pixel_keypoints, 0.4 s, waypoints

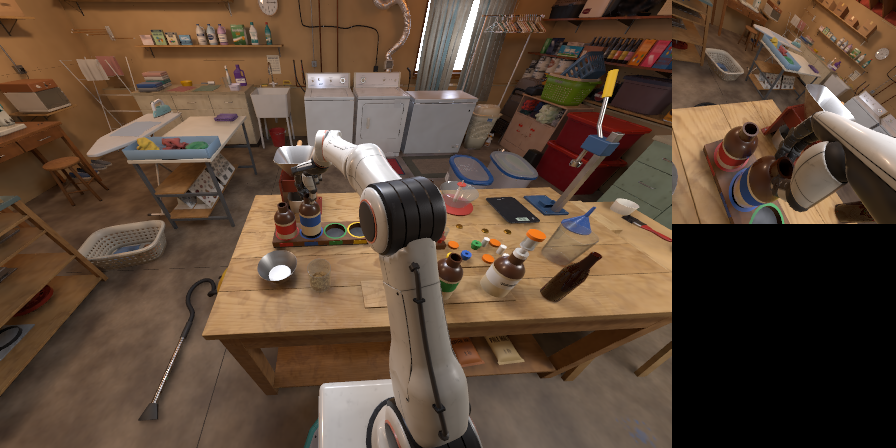R -112 -105 903, 0 74 67, -55 -56 62, 29, tips 21 42 176, 34 92 177, 9 94 178, -14 60 79, -31 59 72. Base. Camera 747, 0 -75 -66

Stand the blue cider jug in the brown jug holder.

R469428515473469520470463509t503535487i497483495m500481492r500500500l501500500
